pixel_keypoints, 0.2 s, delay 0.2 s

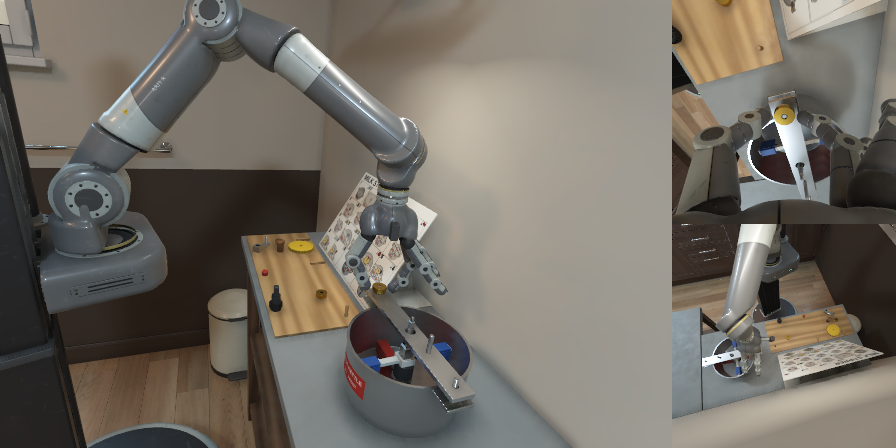R 92 120 746, -8 93 35, 100 7 6, 36, tips 0 -31 176, 30 123 158, 0 28 178, -30 120 161. Camera 525, 9 -93 -36

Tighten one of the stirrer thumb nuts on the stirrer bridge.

R550506501529584501558586501t500500500i500501499m500500500r500505496
